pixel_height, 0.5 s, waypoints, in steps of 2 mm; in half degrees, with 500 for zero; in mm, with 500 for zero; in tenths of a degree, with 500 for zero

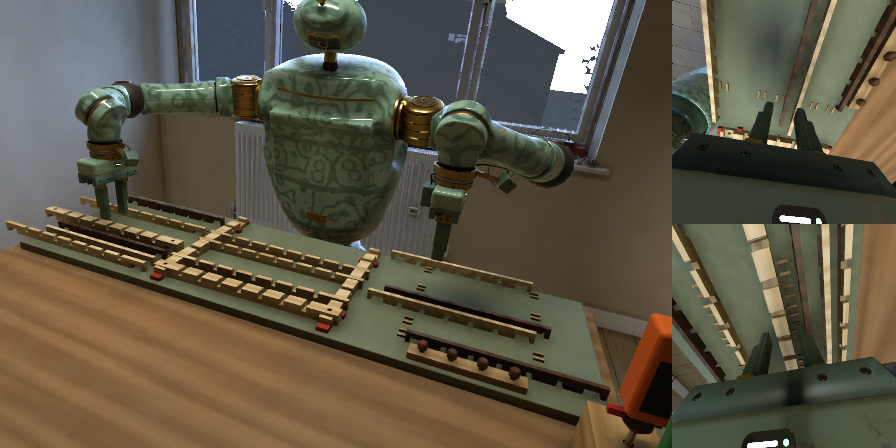R -451 381 879, 0 100 -1, -36 -1 -93, 36. L 209 326 688, 0 100 0, -36 0 -93, 30. Base. Camera 1231, 3 39 92, 100 -8 0

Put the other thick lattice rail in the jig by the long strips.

R109213418501500501500 L439248453 B500500500
